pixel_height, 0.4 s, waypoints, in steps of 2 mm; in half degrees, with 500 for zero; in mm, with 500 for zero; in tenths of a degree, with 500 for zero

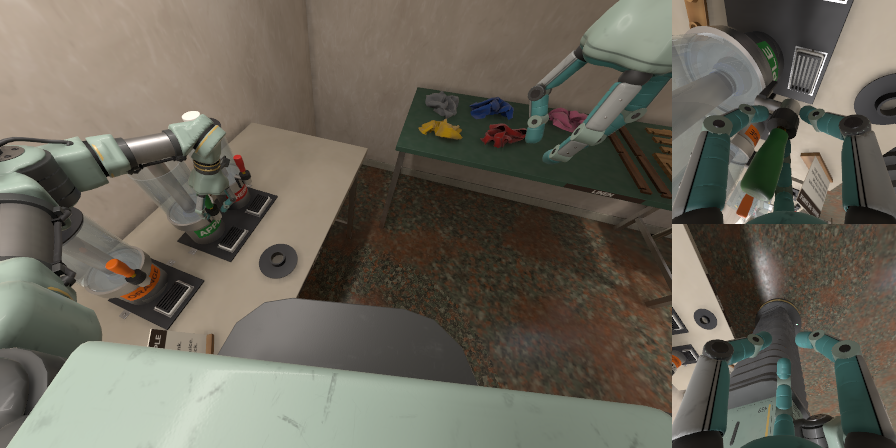R 286 174 257, 0 100 0, 50 0 -87, 32, tips 0 -24 147, 21 12 146, -21 12 146. L -373 520 435, -31 95 -11, 89 33 31, 41, tips 0 29 147, 25 -14 147, -25 -14 147. Base. Camera 1527, 0 81 59, 100 0 0

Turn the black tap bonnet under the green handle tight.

R555142676500500500499i500500500m501501499 L211208503500503500477t500497500i496503500m507505500 B500500500
